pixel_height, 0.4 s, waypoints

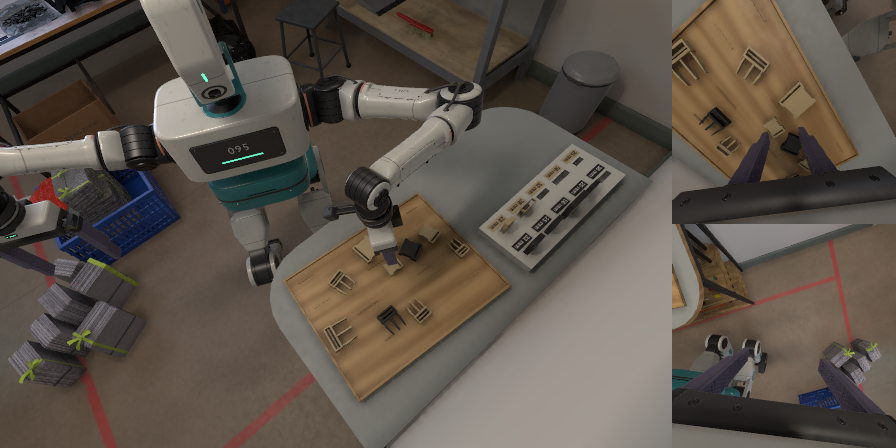R -589 601 289, 0 100 0, -97 0 -23, 128. L 42 756 356, 17 99 2, -14 0 99, 53. Base. Camera 833, -9 87 49, 99 11 0

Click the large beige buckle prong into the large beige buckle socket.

R081259232500500500500 L360258071499545475500 B500500500
